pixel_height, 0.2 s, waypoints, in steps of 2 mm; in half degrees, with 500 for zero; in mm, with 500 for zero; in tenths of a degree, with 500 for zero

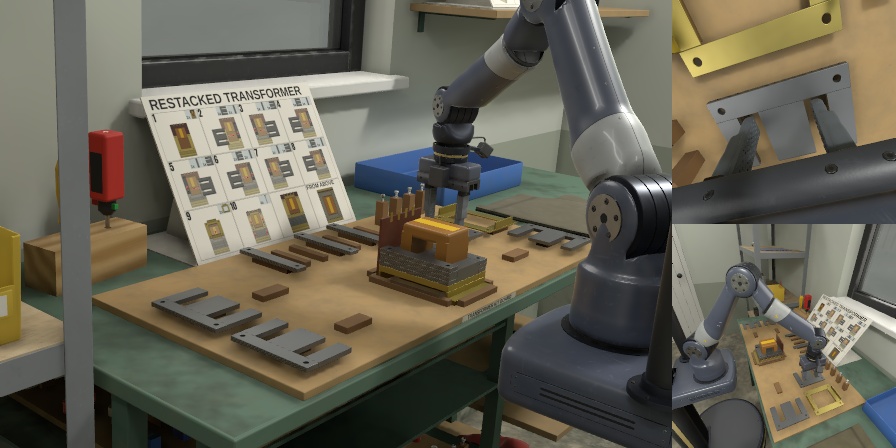R 231 456 1616, -1 100 -1, 77 0 -64, 55. Base. Camera 1375, 2 28 96, 100 -6 0

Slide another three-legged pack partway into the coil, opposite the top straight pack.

R443224458 B500500500
